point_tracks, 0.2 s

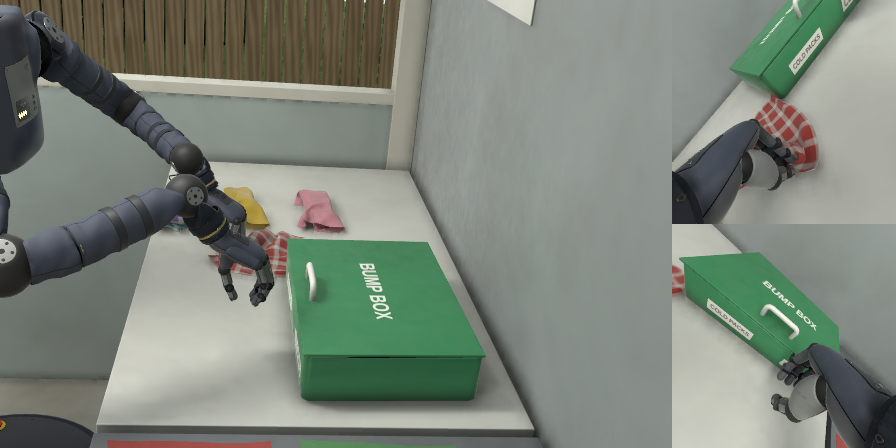R -167 126 1492, -8 92 39, 98 1 19, 21, tips 15 29 124, 21 65 125, 4 65 125, -13 65 122, -27 67 109. L -251 57 1877, -7 92 39, -96 -17 23, 0, tips 14 -37 125, 23 -50 126, 4 -52 126, -13 -47 122, -28 -49 109. Base. Camera 832, 8 -92 -39
0: (245.2, 232.1, 1.445)
1: (231.4, 292.7, 1.488)
2: (254.0, 292.5, 1.496)
3: (0.015, 0.029, 0.124)
4: (0.021, 0.065, 0.125)
5: (0.004, 0.065, 0.125)
6: (-0.013, 0.065, 0.122)
7: (-0.027, 0.067, 0.109)
10: (226.0, 199.0, 1.830)
11: (220.9, 247.1, 1.879)
12: (229.1, 248.7, 1.875)
13: (0.014, -0.037, 0.125)
14: (0.023, -0.050, 0.126)
15: (0.004, -0.052, 0.126)
16: (-0.013, -0.047, 0.122)
17: (-0.028, -0.049, 0.109)
base: (0.000, 0.000, 0.000)

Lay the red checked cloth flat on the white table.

0: (245.3, 232.1, 1.445)
1: (231.5, 292.6, 1.488)
2: (254.0, 292.4, 1.496)
4: (0.021, 0.064, 0.125)
6: (-0.013, 0.066, 0.122)
10: (215.3, 201.6, 1.812)
11: (210.1, 250.0, 1.862)
12: (218.1, 251.8, 1.856)
13: (0.017, -0.062, 0.115)
14: (0.020, -0.037, 0.120)
15: (0.004, -0.045, 0.122)
